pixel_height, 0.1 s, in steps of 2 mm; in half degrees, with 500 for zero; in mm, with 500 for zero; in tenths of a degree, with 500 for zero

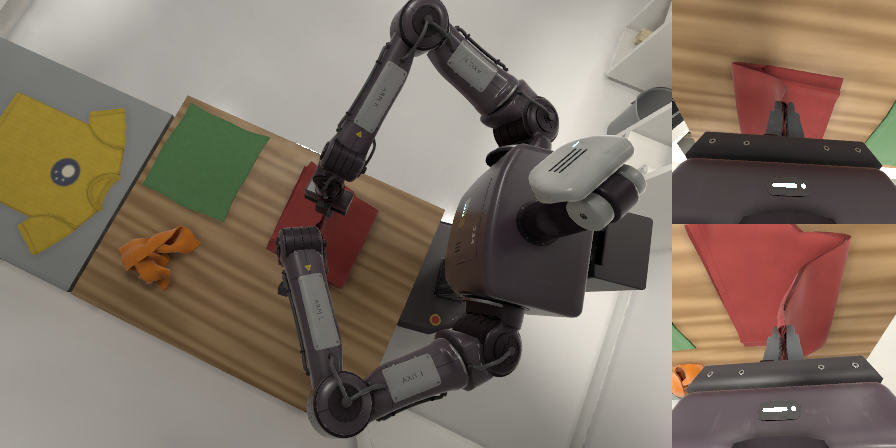R -19 1019 236, -6 98 -18, 91 -2 -42, 7. L -76 1019 112, 5 100 4, -91 3 42, 5. Base. Camera 2011, 0 98 19, 100 0 0

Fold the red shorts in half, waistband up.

R320209487499500495501 L299254487498500495497 B500500500
